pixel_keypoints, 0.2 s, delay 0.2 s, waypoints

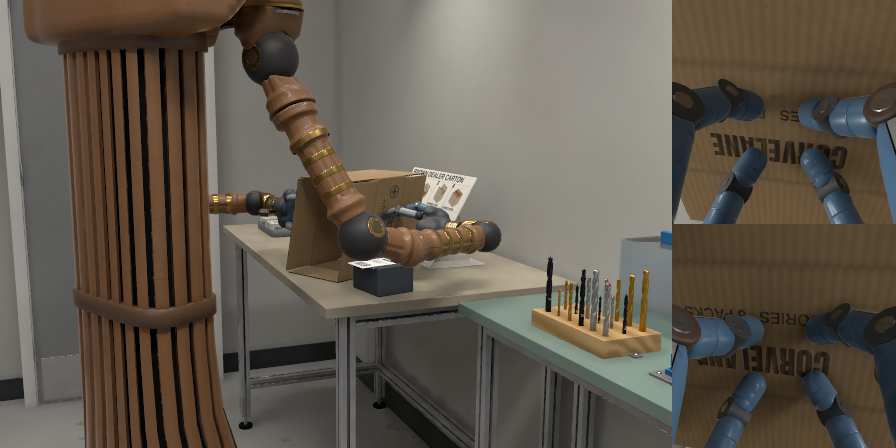R 160 3 1996, -78 -10 62, 44 -79 43, 49, tips 0 -35 179, 35 0 179, 2 34 178, -35 0 179. L -38 -27 2147, 79 14 -60, -46 78 -42, 43, tips 0 29 176, 35 0 179, 0 -34 179, -34 0 178. Base. Camera 467, 0 -99 -16

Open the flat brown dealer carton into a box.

R588508506546517504557485506t500500500i500500500m497503503r500500500 L457483500481504498492475501t500513506i500500500m499500500r499501501 B500500500
